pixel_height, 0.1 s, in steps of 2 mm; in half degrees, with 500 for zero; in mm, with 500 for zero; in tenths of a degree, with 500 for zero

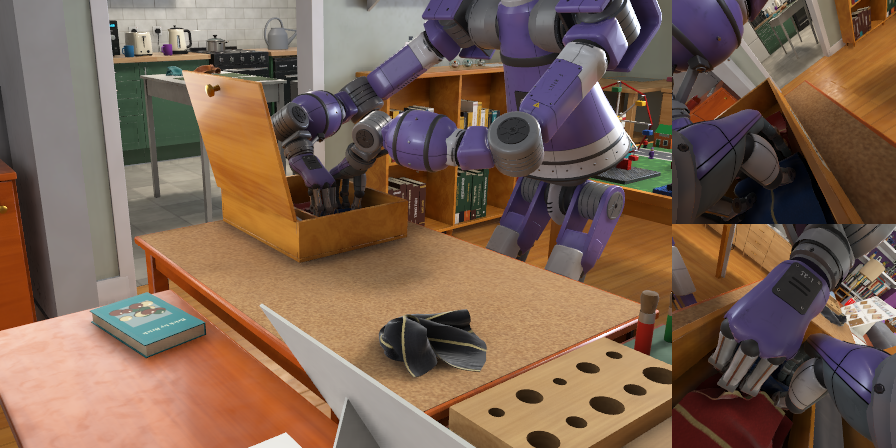R -35 424 1406, 0 100 0, 57 0 -82, 18, tips 15 30 124, 21 63 125, 4 63 126, -12 63 121. L 28 423 1450, 0 100 0, 57 0 -82, 17, tips 15 -31 124, 21 -63 125, 4 -63 125, -13 -63 122. Base. Camera 1239, 0 30 95, 100 1 0

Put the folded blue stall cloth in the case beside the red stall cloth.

R320213411t500500500i501500500m500500500r500499500 L348207411500500500501t500500500i500500500m500500500r500500500 B500500500
